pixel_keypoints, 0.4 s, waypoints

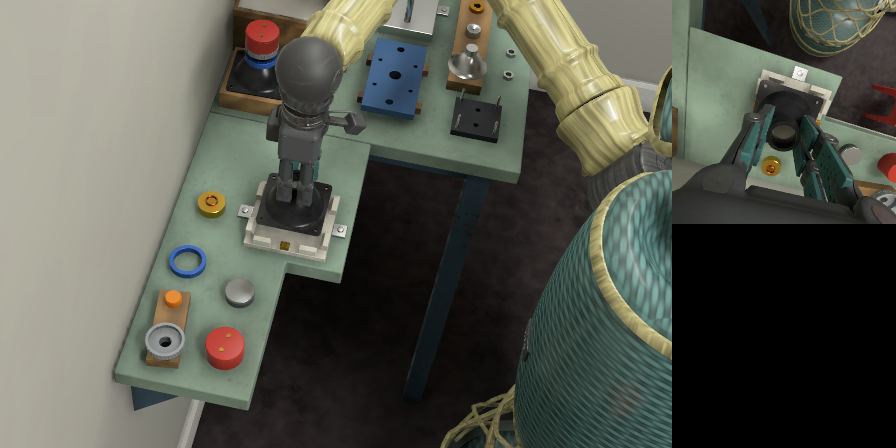R -56 -63 1542, -9 59 80, -18 78 -60, 36. Camera 1273, 9 -61 -79

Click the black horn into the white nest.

R467355500463420497457456500
